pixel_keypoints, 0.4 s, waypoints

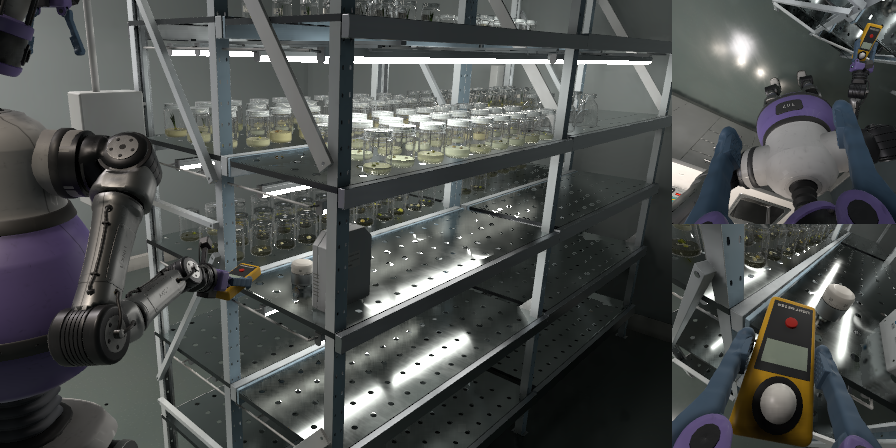R -255 139 1384, 37 12 92, 91 13 -39, 63. L -625 -386 1228, -2 96 29, 100 2 1, 100. Camera 934, 2 -96 -29

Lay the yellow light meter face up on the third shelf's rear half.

R422545540447539530466551521 L211153500
